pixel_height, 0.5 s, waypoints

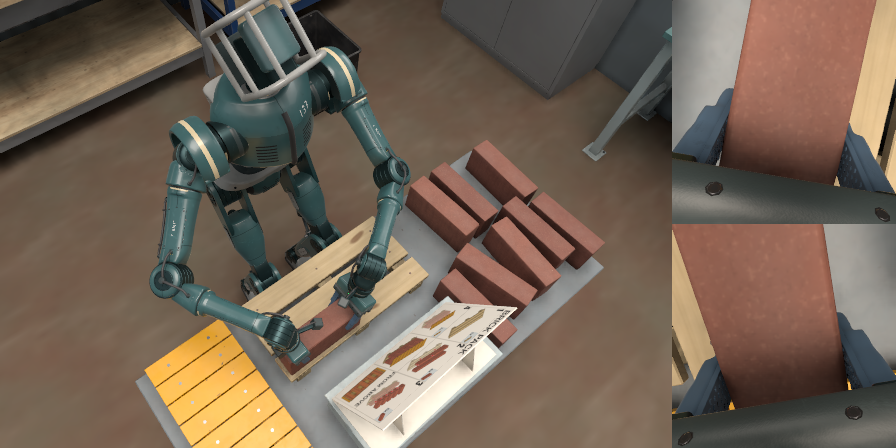R -51 1394 425, 16 98 13, 62 0 -78, 67. L 68 1390 519, -33 91 -26, -62 0 78, 67. Base. Camera 1536, 3 86 50, 100 -4 0

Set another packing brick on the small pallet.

R297346141499499499511 L340314146500498501511 B500500500
